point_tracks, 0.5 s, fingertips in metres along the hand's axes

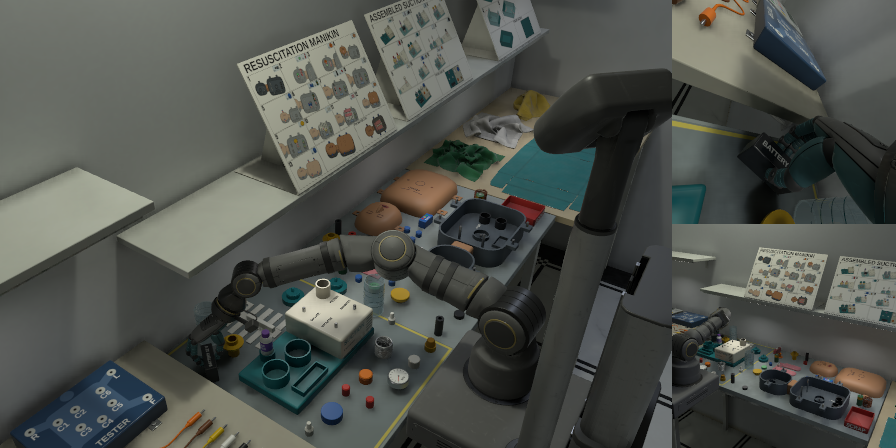R -284 298 1321, 1 84 55, -95 17 -25, 21, tips 13 22 104, 20 56 105, 5 56 105. Base. Camera 1018, 0 -84 -55
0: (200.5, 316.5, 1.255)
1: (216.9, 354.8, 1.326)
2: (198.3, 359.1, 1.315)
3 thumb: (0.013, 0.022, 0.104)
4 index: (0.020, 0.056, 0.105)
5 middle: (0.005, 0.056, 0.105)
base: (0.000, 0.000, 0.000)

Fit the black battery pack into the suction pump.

0: (226.3, 307.1, 1.185)
1: (238.2, 350.5, 1.251)
2: (225.9, 350.2, 1.251)
3 thumb: (0.014, 0.036, 0.100)
4 index: (0.019, 0.048, 0.103)
5 middle: (0.005, 0.050, 0.103)
base: (0.000, 0.000, -0.001)
